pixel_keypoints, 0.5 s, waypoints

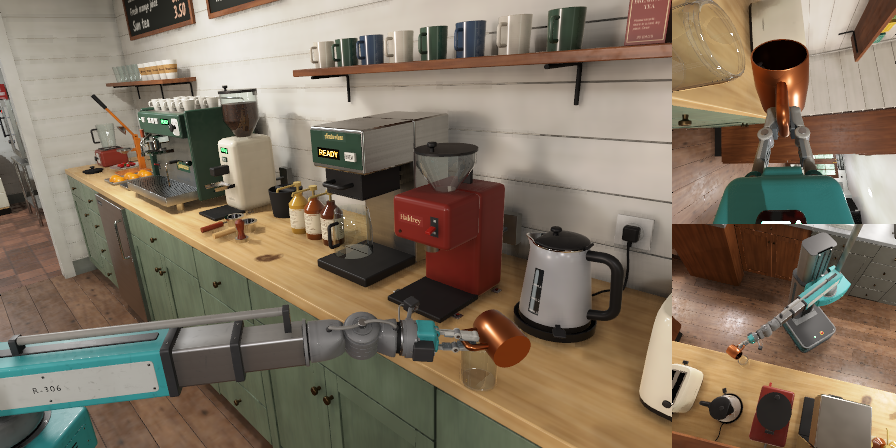R 241 209 813, 100 4 -5, 1 -88 -47, 10. Camera 627, -7 -94 -33

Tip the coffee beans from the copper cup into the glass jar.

R563659513630666505629650518
